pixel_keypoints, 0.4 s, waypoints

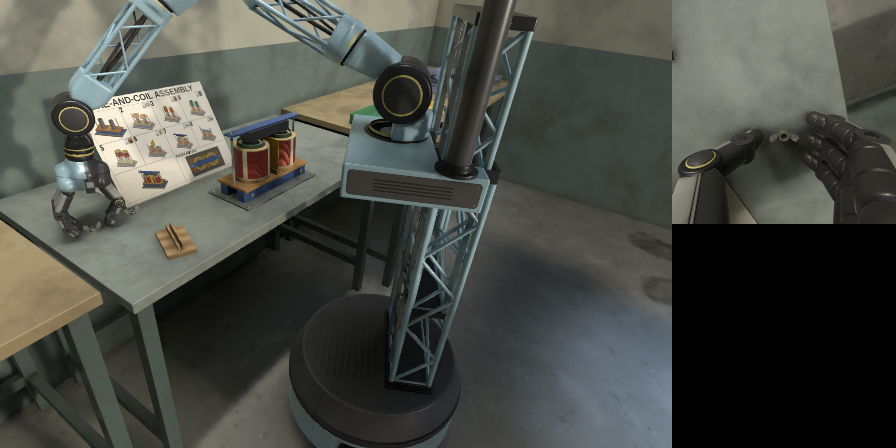R -625 -6 1025, -15 86 49, -82 17 -55, 52, tips 0 -38 176, 30 37 178, 0 37 178, -30 37 178. Base. Camera 1394, 8 -85 -53

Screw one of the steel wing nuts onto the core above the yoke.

R249431500268493495244498505t500510500i500490500m500489500r500491500 B500500500
